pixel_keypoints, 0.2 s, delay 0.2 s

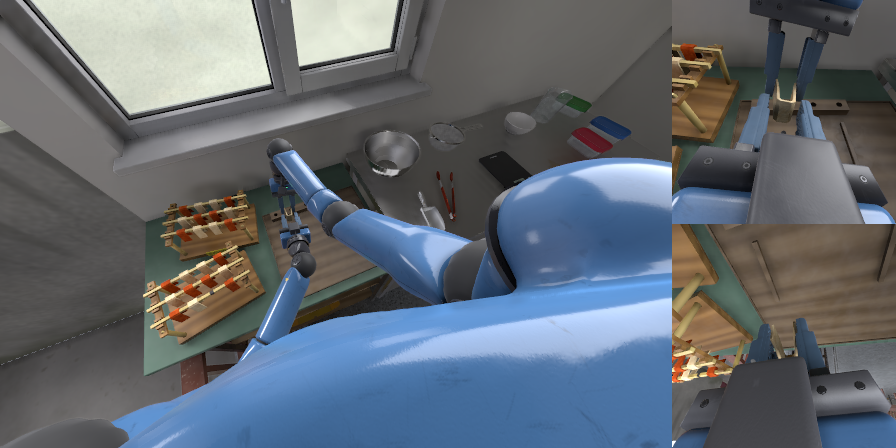R -182 -58 843, -3 76 65, 95 -18 26, 29. L -167 -20 813, -32 -63 71, 95 -19 26, 34. Base. Camera 878, 0 -51 -86

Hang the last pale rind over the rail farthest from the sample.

R447434500446477502456474498 L459521511460485510445489510 B500500500
